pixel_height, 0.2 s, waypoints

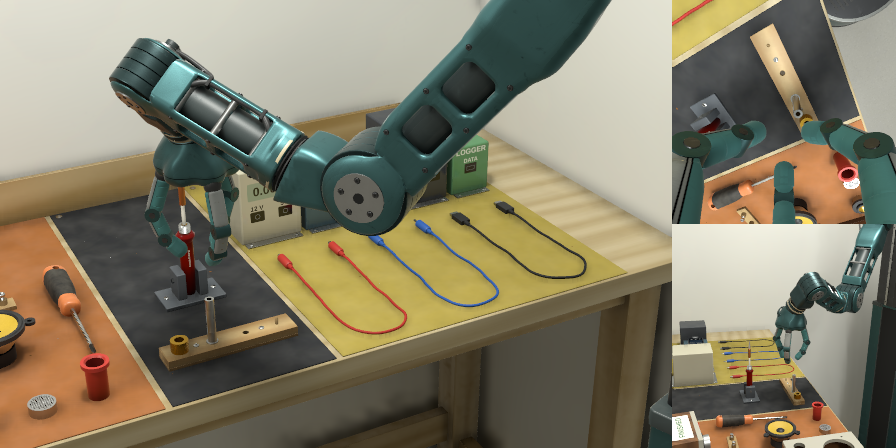R -168 610 1180, -1 100 1, -50 0 -87, 37, tips 0 -27 153, 23 13 152, -23 14 152. Base. Camera 749, -1 44 90, 100 2 0

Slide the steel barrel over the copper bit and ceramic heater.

R206270111499501499501t500500500i500500500m499501500 B500500500
